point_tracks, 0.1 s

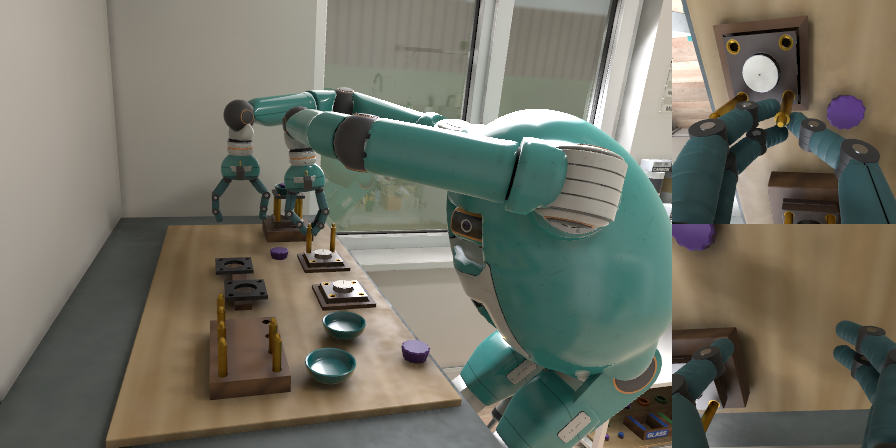R -231 -24 1177, -4 96 28, -97 3 -24, 86, tips 0 -52 146, 12 51 147, -12 51 147. L -62 8 1105, 7 96 26, -99 10 -9, 1, tips 0 10 146, 12 -11 148, -12 -3 145. Base. Camera 407, 5 -96 -28
0: (239.4, 164.1, 1.143)
1: (262.1, 212.6, 1.189)
2: (217.6, 213.6, 1.164)
3: (0.000, -0.052, 0.146)
4: (0.012, 0.051, 0.147)
5: (-0.012, 0.051, 0.147)
10: (303.2, 174.7, 1.074)
11: (303.3, 227.1, 1.104)
12: (312.2, 226.2, 1.106)
13: (0.000, 0.010, 0.146)
14: (0.012, -0.011, 0.148)
15: (-0.012, -0.003, 0.145)
base: (0.000, 0.000, 0.000)

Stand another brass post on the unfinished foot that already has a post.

0: (239.4, 164.1, 1.143)
1: (262.1, 212.5, 1.189)
2: (217.5, 213.6, 1.164)
10: (303.2, 174.7, 1.074)
11: (302.5, 227.2, 1.104)
12: (313.0, 226.1, 1.106)
13: (0.000, 0.013, 0.146)
14: (0.012, -0.014, 0.148)
15: (-0.012, -0.006, 0.145)
